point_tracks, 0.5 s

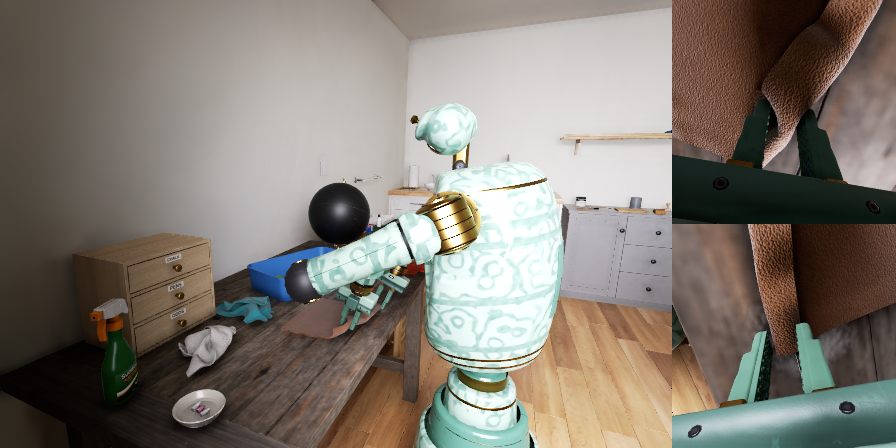R 148 271 1265, -41 90 15, -83 -44 35, 22. L 37 298 1121, -27 88 39, 86 40 -31, 24. Base. Camera 539, 0 -98 -19
0: (393.7, 271.4, 1.247)
1: (383.7, 305.5, 1.257)
2: (373.0, 299.1, 1.272)
10: (358.8, 289.3, 1.074)
11: (353.7, 324.9, 1.114)
12: (341.0, 317.9, 1.128)
base: (0.000, 0.000, 0.000)

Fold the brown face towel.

0: (393.1, 270.7, 1.249)
1: (385.3, 305.5, 1.255)
2: (374.3, 299.9, 1.271)
10: (361.5, 290.0, 1.068)
11: (357.3, 326.0, 1.108)
12: (344.4, 319.2, 1.122)
